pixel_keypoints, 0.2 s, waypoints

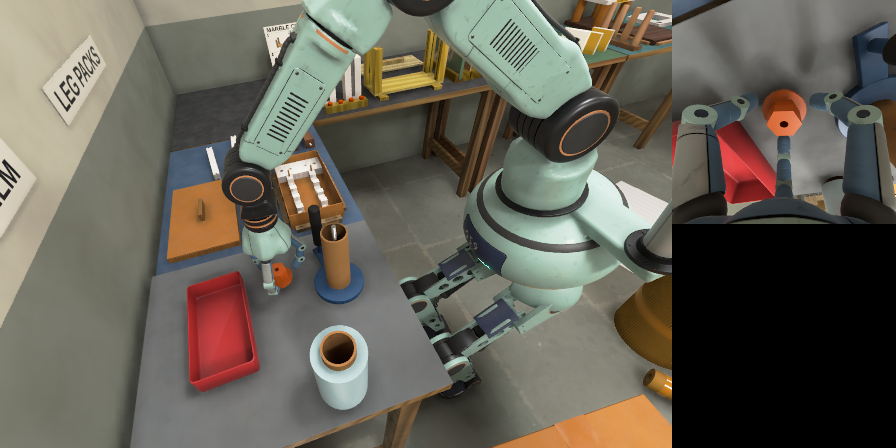R -124 101 678, 6 71 71, 87 31 -38, 66, tips 0 -41 146, 35 21 146, -35 20 146. Base. Camera 578, -7 -70 -71

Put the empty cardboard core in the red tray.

R427504483422552487458576483t500500500i501500500m500500500 B500500500
